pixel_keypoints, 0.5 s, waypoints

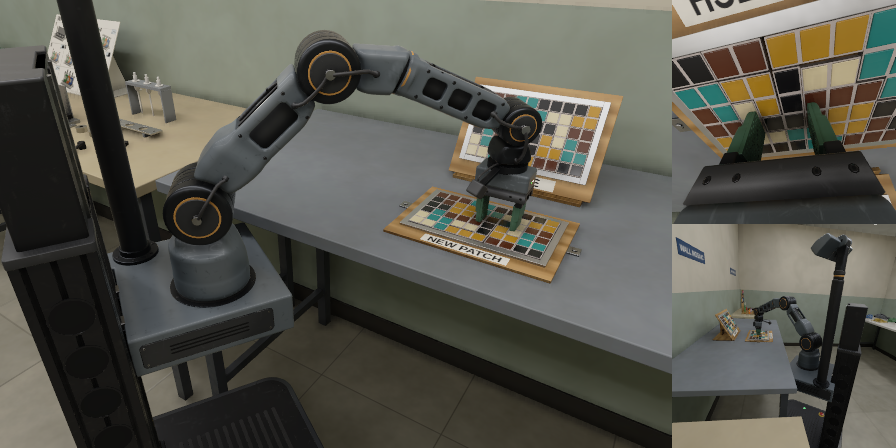R 309 -13 972, 1 87 50, -83 -27 49, 54. Base. Camera 500, -1 -87 -50

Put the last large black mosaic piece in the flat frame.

R665380479686481470627459490 B500500500
